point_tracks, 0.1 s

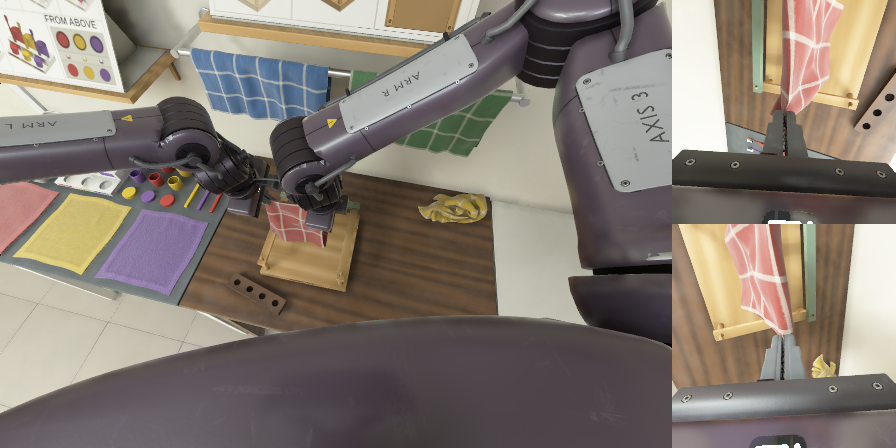R -14 -30 615, 8 14 99, 20 -97 12, 2. L -162 -58 630, 8 14 99, -20 97 -12, 2. Base. Head -8 60. Camera 1581, 0 -50 -87
0: (321.8, 197.4, 0.497)
1: (327.6, 214.5, 0.614)
2: (329.6, 205.2, 0.616)
10: (243.3, 183.0, 0.512)
11: (263.6, 202.4, 0.629)
12: (265.8, 193.3, 0.631)
base: (0.000, 0.000, 0.000)
head: (-0.138, 1.049)

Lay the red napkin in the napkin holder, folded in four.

0: (328.3, 192.9, 0.512)
1: (332.7, 210.6, 0.630)
2: (334.7, 201.1, 0.632)
10: (251.5, 179.2, 0.528)
11: (269.8, 199.0, 0.645)
12: (271.9, 189.7, 0.648)
